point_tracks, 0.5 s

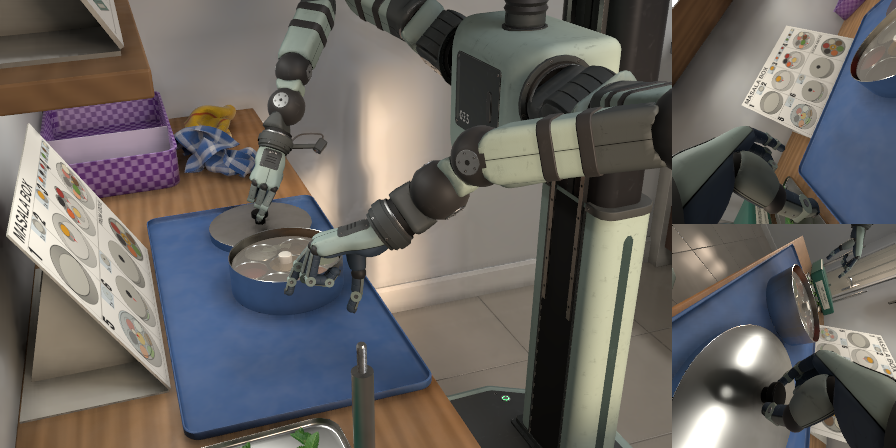R -138 -22 1433, -30 84 45, -5 45 -89, 14, tips 12 20 104, 12 58 105, 5 37 55, -8 34 50. L -18 90 976, -27 91 30, 96 27 6, 47, tips 13 2 104, 13 -80 105, 6 -37 62, -8 -34 56. Base. Camera 655, -4 -89 -44
0: (277.8, 153.8, 1.380)
1: (261.9, 207.1, 1.449)
2: (259.3, 215.3, 1.418)
3: (0.012, 0.020, 0.104)
4: (0.012, 0.058, 0.105)
5: (0.005, 0.037, 0.055)
6: (-0.008, 0.034, 0.050)
10: (347.0, 207.2, 0.939)
11: (346.0, 301.7, 0.978)
12: (294.6, 287.7, 0.974)
13: (0.013, 0.002, 0.104)
14: (0.013, -0.080, 0.105)
15: (0.006, -0.037, 0.062)
16: (-0.008, -0.034, 0.056)
base: (0.000, 0.000, 0.000)

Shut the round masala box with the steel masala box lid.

0: (275.9, 128.8, 1.358)
1: (259.3, 185.6, 1.421)
2: (257.7, 190.3, 1.403)
3: (0.015, 0.040, 0.098)
4: (0.015, 0.040, 0.099)
5: (0.005, 0.038, 0.053)
6: (-0.008, 0.035, 0.047)
10: (346.6, 207.4, 0.939)
11: (345.7, 301.9, 0.978)
12: (294.3, 287.9, 0.974)
13: (0.013, 0.001, 0.105)
15: (0.006, -0.037, 0.063)
16: (-0.008, -0.034, 0.055)
